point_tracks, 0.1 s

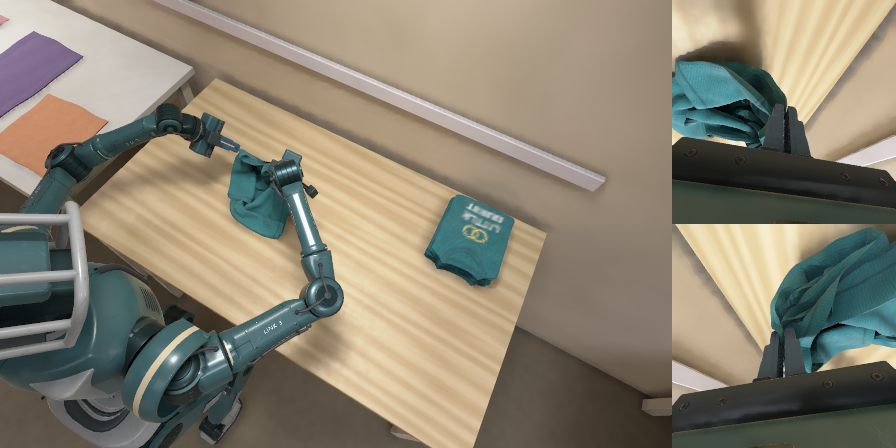R -150 -159 1103, -17 -20 97, -42 90 11, 4. L -304 -231 1135, 59 19 78, 43 -90 -11, 4. Base. Camera 1844, 3 -46 -89
0: (285.4, 171.2, 0.987)
1: (285.4, 164.7, 1.102)
2: (282.0, 172.3, 1.105)
10: (198.6, 131.1, 1.041)
11: (235.1, 142.5, 1.134)
12: (232.0, 149.8, 1.136)
base: (0.000, 0.000, 0.000)

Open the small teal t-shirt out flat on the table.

0: (286.0, 171.0, 0.992)
1: (285.5, 165.7, 1.108)
2: (282.7, 172.0, 1.110)
10: (199.8, 131.0, 1.046)
11: (236.1, 142.4, 1.139)
12: (232.6, 150.2, 1.142)
